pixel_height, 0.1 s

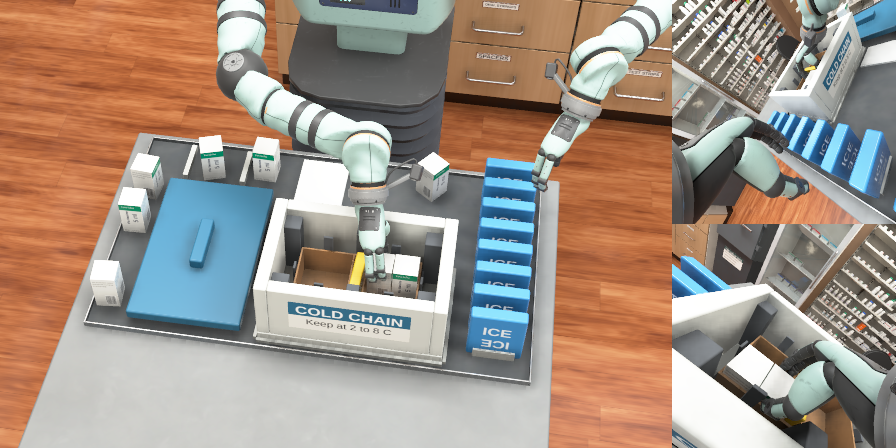R 78 1481 1163, 18 98 -4, -17 -1 -98, 37, tips 13 13 105, 18 63 106, 3 63 105. L 357 1378 1279, 0 100 1, 55 0 83, 48, tips 13 -9 105, 18 -69 106, 4 -70 106. Base. Camera 1579, 0 76 65, 100 0 0

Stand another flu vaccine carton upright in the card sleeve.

R381264097500500500504t500497500i500503500m500502500 L547171200500500500500t500500500i500500500m500500500 B500500500
